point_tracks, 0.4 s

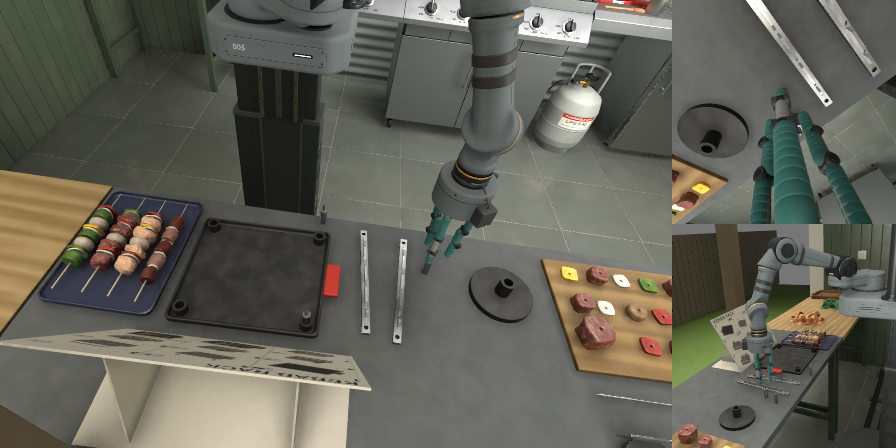R 210 53 807, -10 67 73, -99 -15 1, 40. Base. Camera 1499, 9 -67 -73
0: (454.0, 208.0, 0.719)
1: (449.7, 250.4, 0.807)
2: (421.4, 246.1, 0.807)
base: (0.000, 0.000, 0.000)

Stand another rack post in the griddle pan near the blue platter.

0: (451.1, 211.9, 0.729)
1: (446.1, 253.1, 0.817)
2: (421.0, 249.5, 0.818)
